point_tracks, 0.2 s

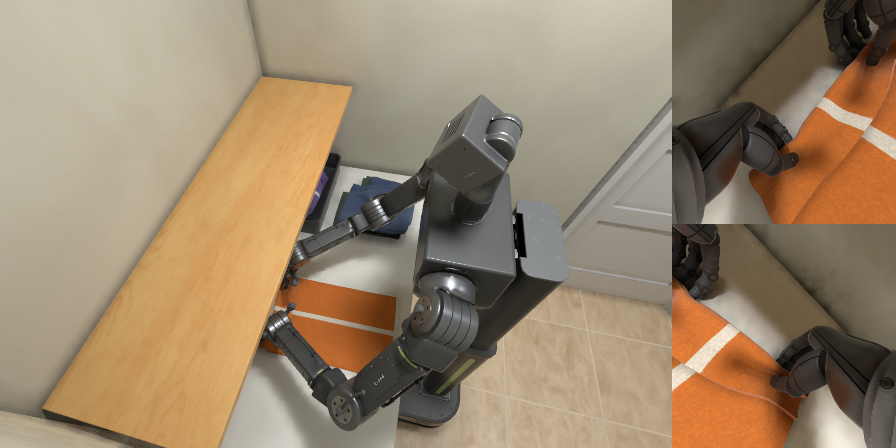R -194 225 1228, 14 66 74, -99 3 17, 13, tips 13 27 104, 18 52 105, 4 54 105, -10 49 103, -23 51 92. L -216 349 1139, 17 56 81, 91 23 -35, 15, tips 13 -25 104, 18 -52 105, 3 -54 105, -11 -48 102, -23 -50 92. Base. Camera 1134, -3 -59 -81
0: (271.2, 267.1, 1.140)
1: (285.2, 286.0, 1.226)
2: (276.2, 286.0, 1.231)
3: (0.013, 0.027, 0.104)
4: (0.018, 0.052, 0.105)
5: (0.004, 0.054, 0.105)
6: (-0.010, 0.049, 0.103)
7: (-0.023, 0.051, 0.092)
10: (256.7, 316.5, 1.041)
11: (274.2, 330.6, 1.132)
12: (265.2, 326.9, 1.145)
13: (0.013, -0.025, 0.104)
14: (0.018, -0.052, 0.105)
15: (0.003, -0.054, 0.105)
16: (-0.011, -0.048, 0.102)
17: (-0.023, -0.050, 0.092)
base: (0.000, 0.000, 0.000)

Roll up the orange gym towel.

0: (271.2, 267.1, 1.140)
1: (285.2, 286.1, 1.226)
2: (276.2, 286.1, 1.232)
3: (0.013, 0.026, 0.104)
5: (0.004, 0.052, 0.105)
6: (-0.010, 0.047, 0.103)
7: (-0.023, 0.048, 0.092)
10: (256.8, 316.6, 1.041)
11: (274.5, 330.8, 1.132)
12: (265.1, 327.0, 1.145)
13: (0.013, -0.023, 0.104)
14: (0.018, -0.051, 0.105)
15: (0.003, -0.053, 0.105)
